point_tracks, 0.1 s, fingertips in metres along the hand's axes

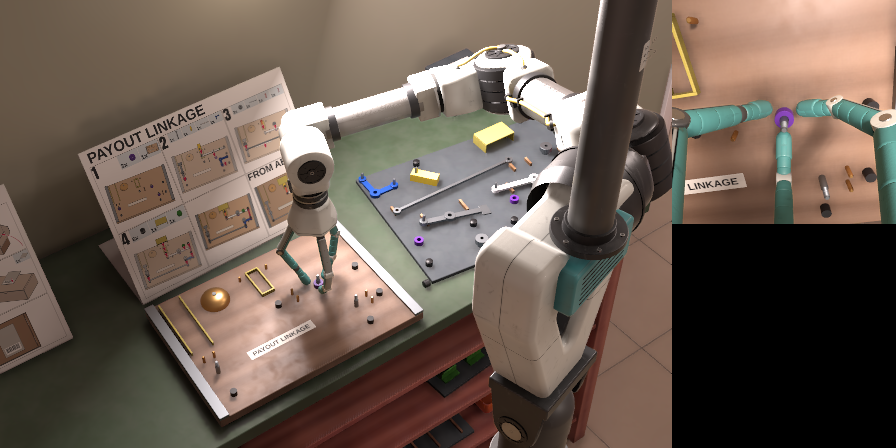R -33 102 1850, 5 72 69, 99 4 -11, 25, tips 0 -19 199, 16 10 200, -17 10 200. Base. Camera 1395, -4 -72 -70
0: (312.7, 232.2, 1.767)
1: (304.4, 278.5, 1.853)
2: (329.1, 279.7, 1.848)
3 thumb: (0.000, -0.019, 0.199)
4 index: (0.016, 0.010, 0.200)
5 middle: (-0.017, 0.010, 0.200)
base: (0.000, 0.000, 0.000)

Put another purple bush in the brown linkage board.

0: (317.1, 214.5, 1.746)
1: (308.6, 262.1, 1.832)
2: (333.5, 263.2, 1.827)
3 thumb: (0.000, -0.018, 0.199)
